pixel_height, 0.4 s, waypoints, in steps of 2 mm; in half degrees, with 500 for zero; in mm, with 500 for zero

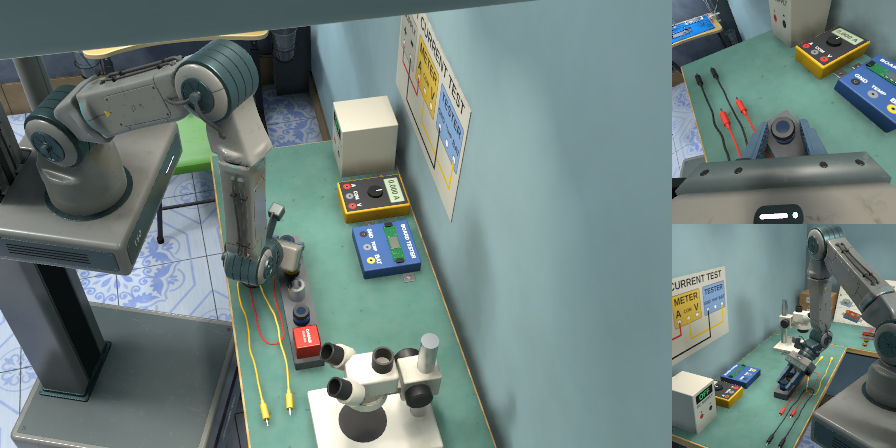R -90 1208 997, 24 65 72, 95 0 -32, 44. Camera 2056, 1 75 66, 100 -1 0

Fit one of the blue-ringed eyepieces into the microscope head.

R286243424500500500474
